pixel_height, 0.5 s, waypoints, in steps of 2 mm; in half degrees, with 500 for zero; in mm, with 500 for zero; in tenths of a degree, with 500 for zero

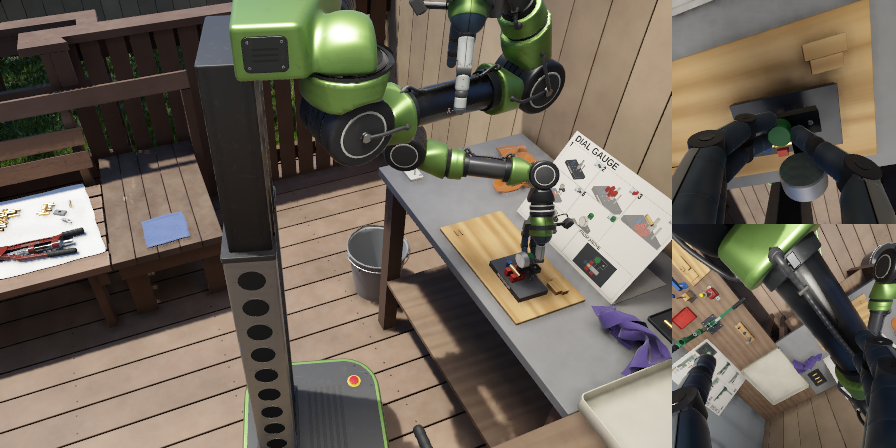R 189 416 809, 2 100 0, 15 0 99, 126, tips 0 -75 146, 12 74 147, -12 74 147. L 512 1069 1077, 4 100 7, 3 7 -100, 13, tips 0 14 144, 12 -15 146, -12 -17 147. Base. Camera 2017, -1 66 75, 100 1 0

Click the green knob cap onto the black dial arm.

R459079801500500500500 L529236507486501470508t500506500i500496499m500498500 B500500499
